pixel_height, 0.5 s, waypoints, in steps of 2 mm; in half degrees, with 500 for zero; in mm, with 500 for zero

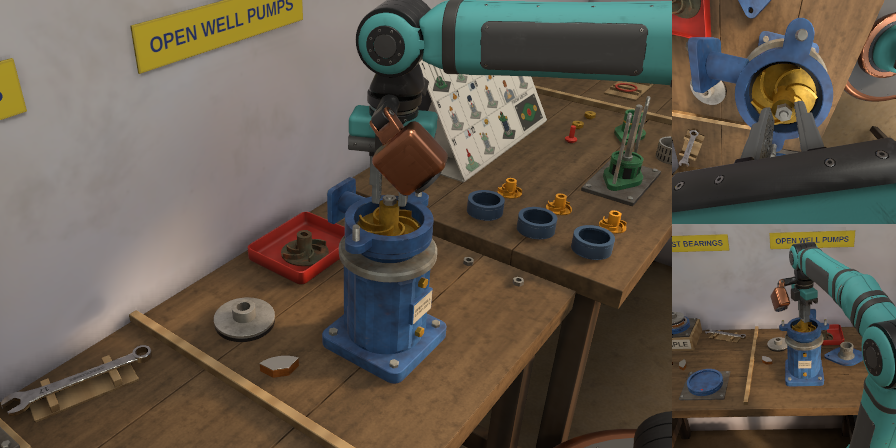R 71 473 842, -1 100 0, 97 1 -23, 26. Camera 1480, 0 53 85, 100 1 0

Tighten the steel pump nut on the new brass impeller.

R389193503500434499477
